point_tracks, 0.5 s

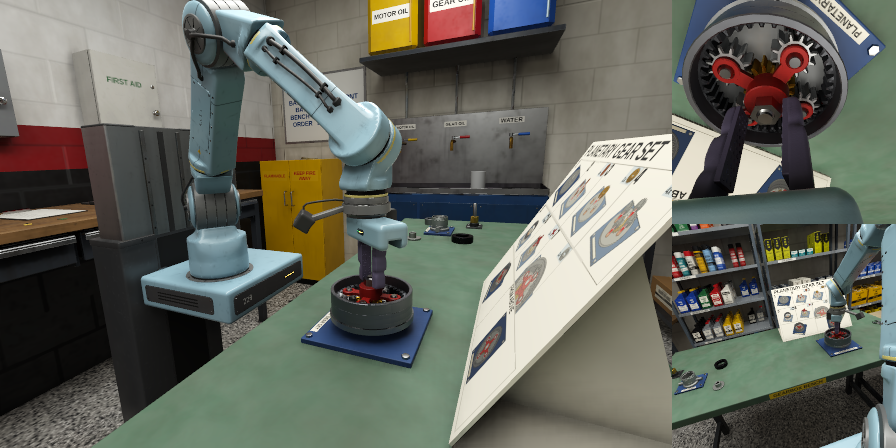R 47 73 506, 3 98 20, -38 -17 91, 29. Camera 256, -3 -98 -20
0: (364.9, 191.6, 0.482)
1: (374.1, 276.2, 0.484)
2: (358.9, 266.5, 0.528)

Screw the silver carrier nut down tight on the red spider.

0: (361.5, 191.9, 0.478)
1: (375.7, 275.8, 0.485)
2: (350.8, 268.5, 0.519)
